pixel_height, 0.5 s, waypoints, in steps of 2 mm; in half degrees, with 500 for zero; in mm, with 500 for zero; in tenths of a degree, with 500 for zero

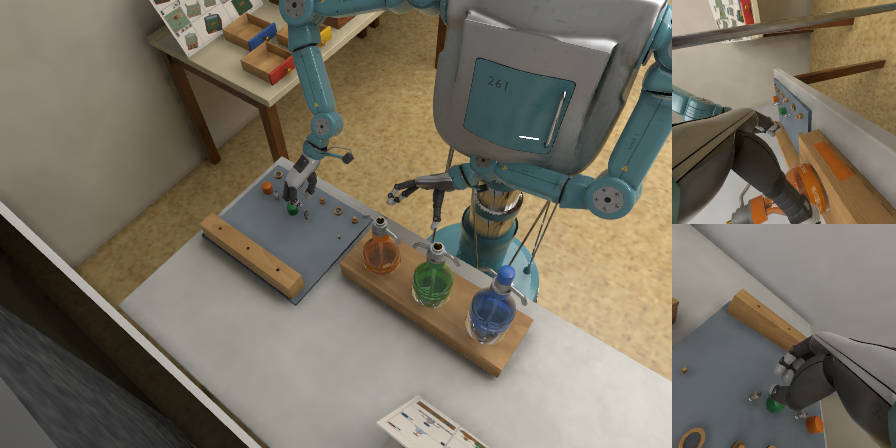R -184 1048 828, -5 100 -3, -81 -5 -58, 15, tips 16 34 123, 23 64 125, 6 65 124. L 103 1043 752, -54 57 -62, 76 0 -66, 96, tips 16 19 119, 21 -113 121, 4 -113 122. Base. Camera 1896, -7 82 57, 100 9 0

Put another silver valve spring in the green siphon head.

R302200416500499500510t499493502i500504501m500502501 L411213426t500500500i500497498m500500500 B500500500
